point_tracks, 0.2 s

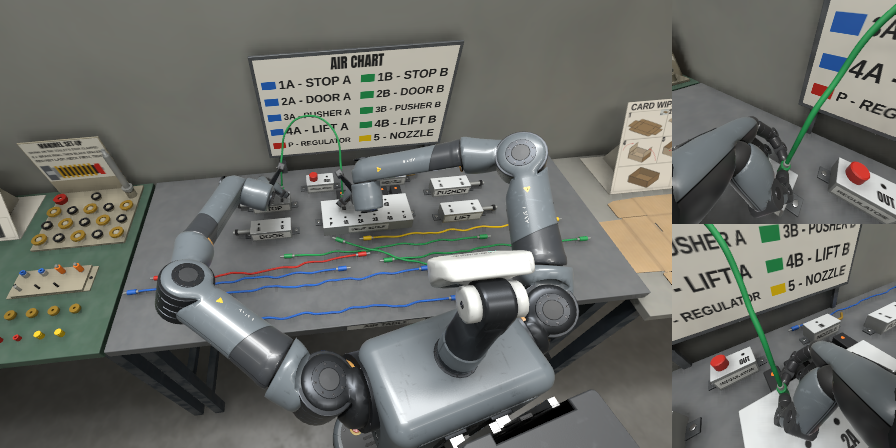R 22 -76 1095, -57 28 77, 61 -49 63, 1, tips 16 34 108, 25 57 110, 6 45 63, -14 43 56. L -169 -105 1125, 52 13 84, 75 39 -53, 1, tips 15 -34 108, 25 -56 109, 6 -45 63, -14 -43 56. Base. Camera 854, -3 -64 -77
0: (367.1, 184.1, 1.002)
1: (340.0, 199.9, 1.088)
2: (344.0, 196.9, 1.101)
3: (0.016, 0.034, 0.108)
4: (0.025, 0.057, 0.110)
5: (0.006, 0.045, 0.063)
6: (-0.014, 0.043, 0.056)
10: (254.4, 181.1, 1.024)
11: (283.7, 190.9, 1.120)
12: (279.3, 188.7, 1.130)
13: (0.015, -0.034, 0.108)
14: (0.025, -0.056, 0.109)
15: (0.006, -0.045, 0.063)
16: (-0.014, -0.043, 0.056)
base: (0.000, 0.000, 0.000)

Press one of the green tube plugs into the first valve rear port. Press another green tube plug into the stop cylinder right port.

0: (368.7, 185.3, 1.003)
1: (341.8, 201.1, 1.089)
2: (345.7, 198.2, 1.102)
3: (0.023, 0.057, 0.095)
4: (0.023, 0.034, 0.091)
6: (-0.014, 0.044, 0.056)
10: (251.9, 182.9, 1.023)
11: (281.3, 192.6, 1.119)
12: (277.1, 190.5, 1.130)
13: (0.023, -0.058, 0.093)
14: (0.024, -0.034, 0.091)
15: (0.006, -0.045, 0.064)
